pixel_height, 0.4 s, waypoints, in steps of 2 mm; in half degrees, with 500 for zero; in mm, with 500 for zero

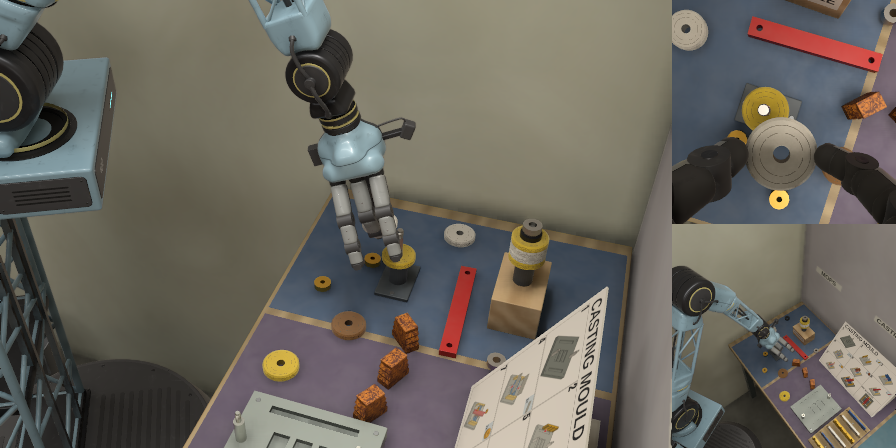R 57 823 1011, 32 95 -4, -7 -2 -100, 49, tips 0 -39 176, 30 105 171, 0 33 178, -30 105 171. Camera 1842, -1 64 77, 100 1 0

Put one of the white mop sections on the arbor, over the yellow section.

R394213504500500500485t500507499i500500500m500489498r500500500
